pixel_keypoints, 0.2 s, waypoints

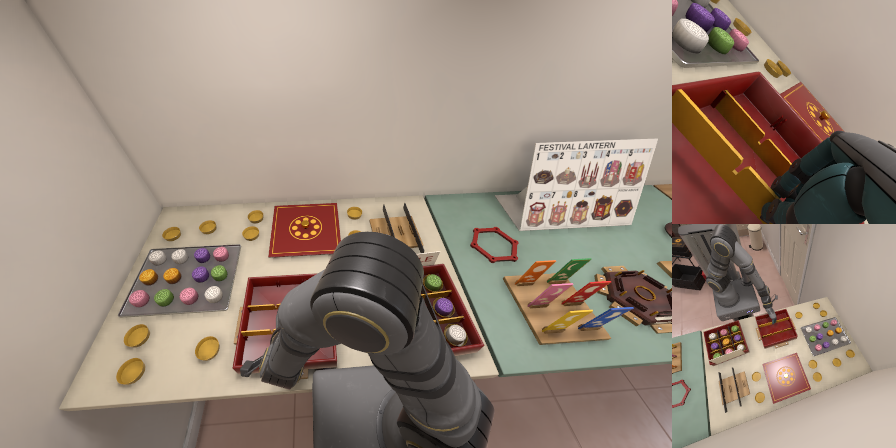R -123 266 682, -2 57 82, -12 -82 56, 0, tips 13 34 104, 18 43 106, 2 43 105. Base. Head -5 48. Camera 733, 0 -68 -74

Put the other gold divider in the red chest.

R445637508t505526486i498479489m502491495 B500500500 E499500
